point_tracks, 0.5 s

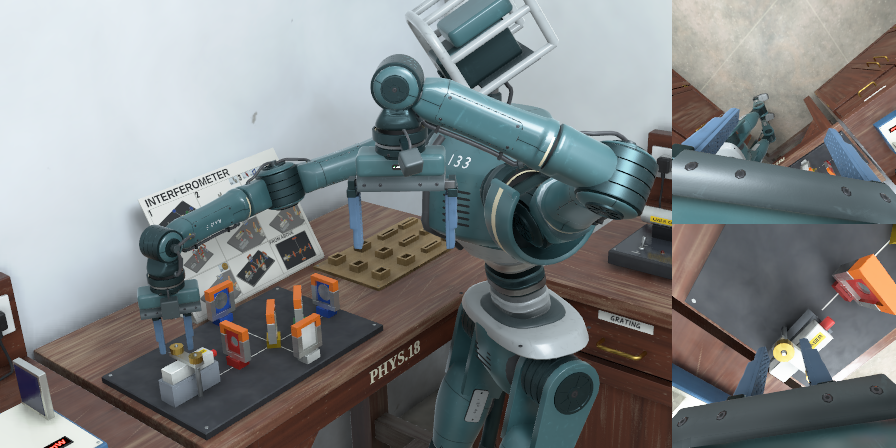R -302 228 1771, 6 92 39, 98 -14 16, 40. L 90 18 1235, 7 93 37, -99 1 15, 110. Base. Camera 1824, -7 -92 -38
0: (166.7, 286.6, 1.725)
1: (159.1, 345.9, 1.766)
2: (191.2, 340.9, 1.776)
10: (399.5, 150.0, 1.190)
11: (354.2, 237.2, 1.245)
12: (452.8, 236.7, 1.225)
base: (0.000, 0.000, 0.000)

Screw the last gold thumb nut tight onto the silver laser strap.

0: (167.3, 262.1, 1.710)
1: (159.0, 322.5, 1.751)
2: (192.4, 317.6, 1.761)
